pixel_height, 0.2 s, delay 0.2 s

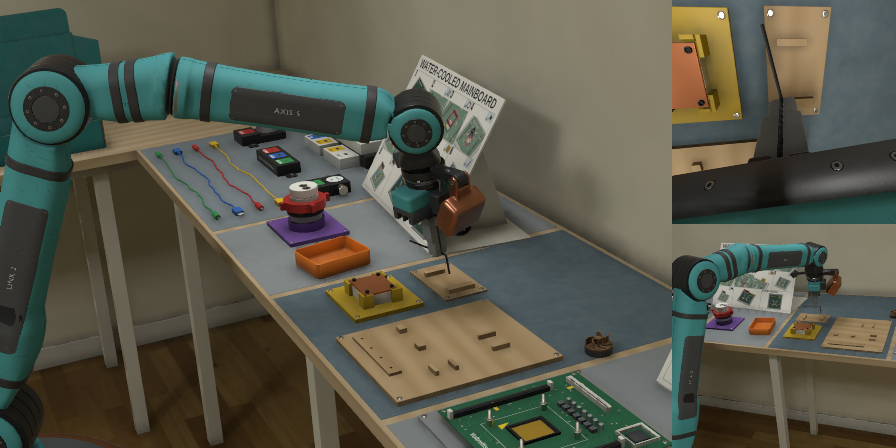R 107 692 1684, 11 99 12, 81 -16 57, 2. Camera 763, -3 35 93, 100 8 0

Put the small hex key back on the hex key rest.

R459250055504526496498
